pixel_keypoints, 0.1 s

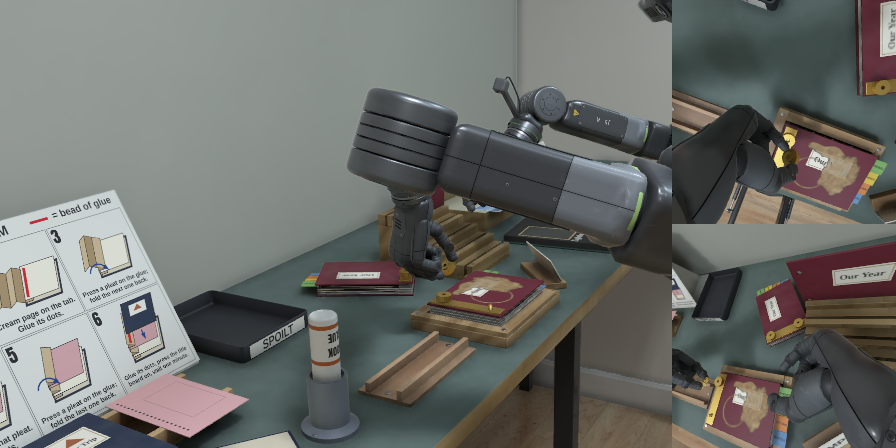R 258 -40 1389, -18 76 -62, -72 33 61, 19, tips 15 23 124, 15 70 126, 7 44 74, -10 40 66, -21 39 60. L 166 62 1218, 72 48 50, 57 -82 -3, 9, tips 15 -31 124, 15 -64 125, 6 -45 62, -10 -42 56, -22 -42 51. Base. Camera 495, -6 -96 -26

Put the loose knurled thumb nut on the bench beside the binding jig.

R641413496643468488627480485t500500500i500500500m500501500r499500500l500500500 L550515500606540510601558509t501489497i501509498m500500500r500500500l500500500
